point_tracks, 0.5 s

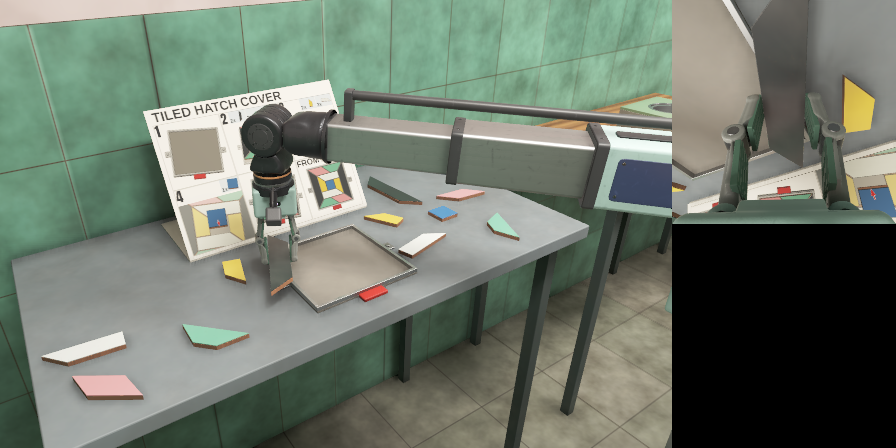R -102 52 957, 2 88 47, -99 8 -11, 37. Base. Camera 1384, -3 -88 -47
0: (273.0, 190.8, 0.900)
1: (294.1, 250.5, 0.960)
2: (262.0, 253.4, 0.954)
base: (0.000, 0.000, 0.000)

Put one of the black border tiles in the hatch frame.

0: (300.7, 197.9, 0.905)
1: (317.1, 254.0, 0.974)
2: (290.9, 263.0, 0.949)
